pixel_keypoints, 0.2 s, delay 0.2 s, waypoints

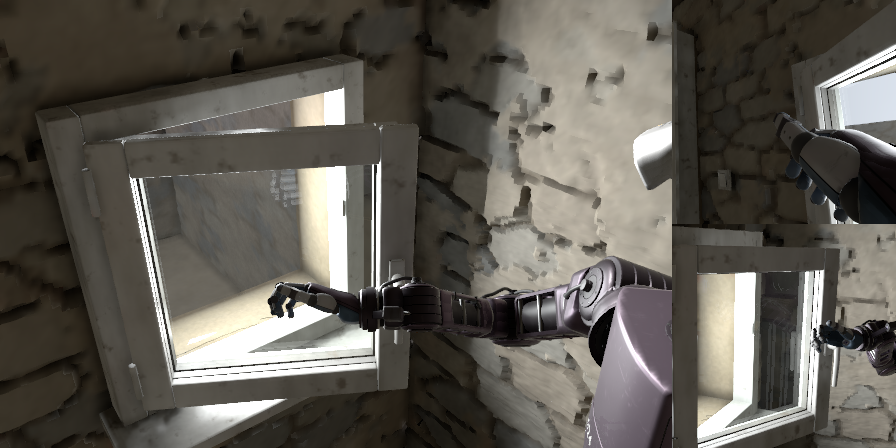R -77 154 885, -78 60 -16, -62 -74 28, 0, tips 54 80 67, 20 68 88, 4 71 93, -11 66 89, -26 57 77. Camera 1898, -2 -88 -47

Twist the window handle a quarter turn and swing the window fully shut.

R520608511461684548453668545t500500500i500501500m500500500r500501501l500500500
